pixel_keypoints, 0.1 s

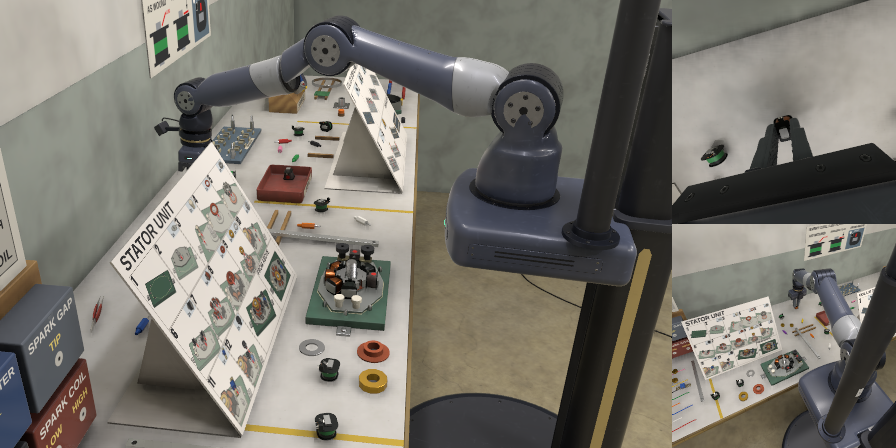R -315 -69 1513, -9 89 46, 7 -45 89, 19. Base. Camera 1483, 2 -89 -46

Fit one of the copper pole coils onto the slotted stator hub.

R366364493364444495367435491 B500500500
